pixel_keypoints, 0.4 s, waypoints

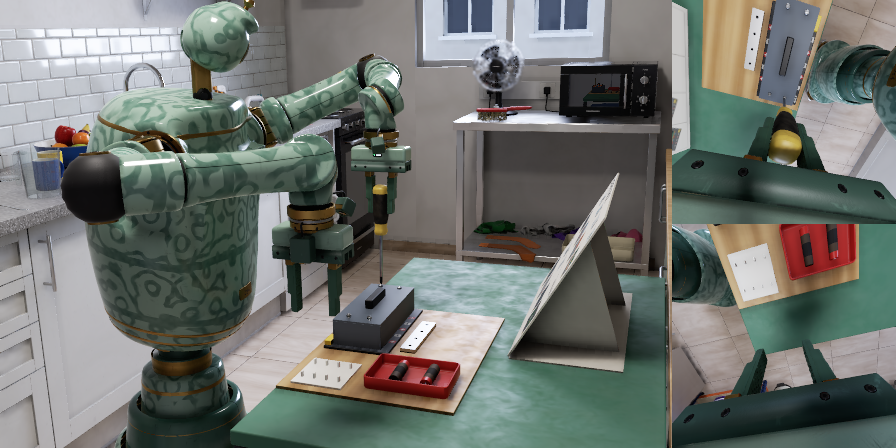R -30 120 1156, 4 97 24, 92 6 -38, 50. L 91 -34 1557, 1 98 21, -94 -6 35, 29. Base. Camera 568, -3 -97 -24

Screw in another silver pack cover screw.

R475502500 L543384500539474491547472509 B500500500
